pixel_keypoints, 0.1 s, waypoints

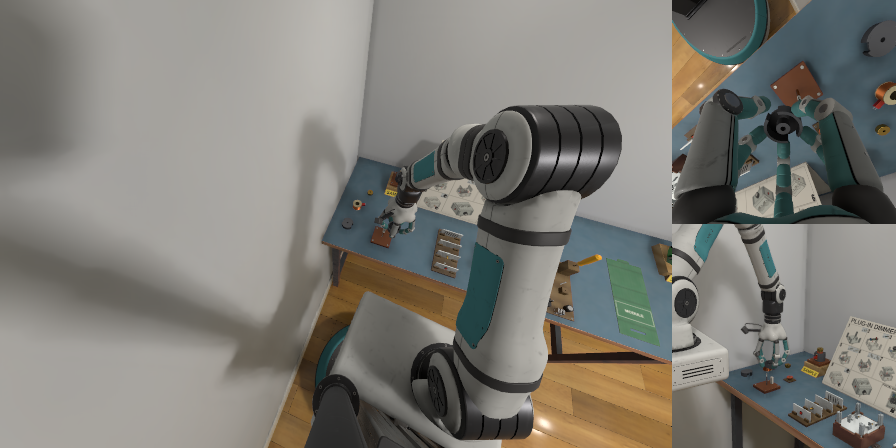R 213 7 883, -1 52 85, 36 -80 49, 47, tips 0 -39 147, 28 -10 148, 17 22 147, -17 23 147, -28 -10 149. Base. Camera 1738, 0 -49 -87

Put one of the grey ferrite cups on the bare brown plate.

R557474528549511530552493521t500500500i489505496m496495497r504494498l511504495 B500500500
